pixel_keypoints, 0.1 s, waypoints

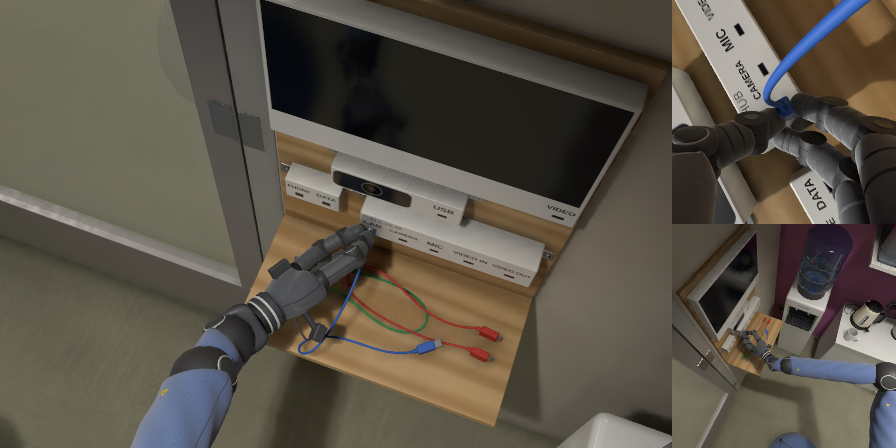R 38 26 1345, 73 -55 41, -47 3 88, 0, tips 0 -10 175, 15 14 178, -15 1 173. Base. Camera 1398, 1 -43 -90

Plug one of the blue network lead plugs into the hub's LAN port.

R468581502528515502522515502t500517492i500477490m500495497 B500500500
